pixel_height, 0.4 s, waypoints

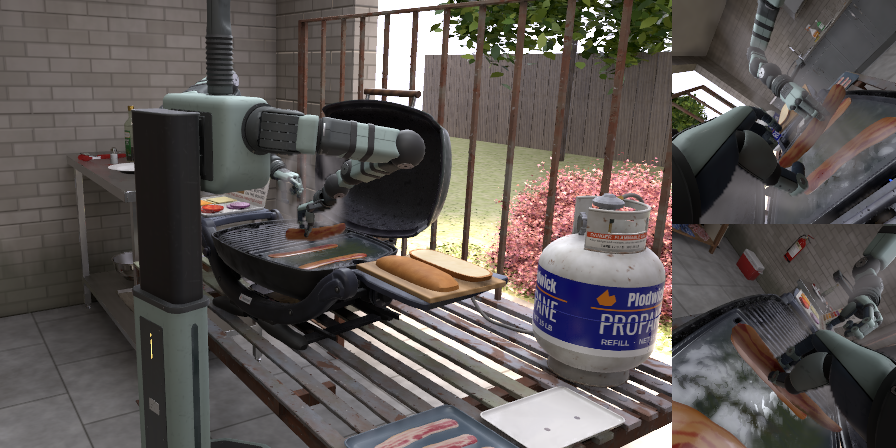R -83 465 1804, -12 98 13, -64 -18 74, 0, tips 12 30 104, 20 40 105, 5 42 105, -8 36 47. L -123 396 1927, 30 89 -33, -59 45 67, 34, tips 13 -7 93, 13 -71 94, 6 -36 62, -9 -34 55. Base. Camera 772, 1 24 97, 100 -2 0

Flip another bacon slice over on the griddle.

R302234298474500477500t500509497i499500500m500496498r500500501 L289196386510501509501t500500500i500500499m500500500r500500500 B500500500
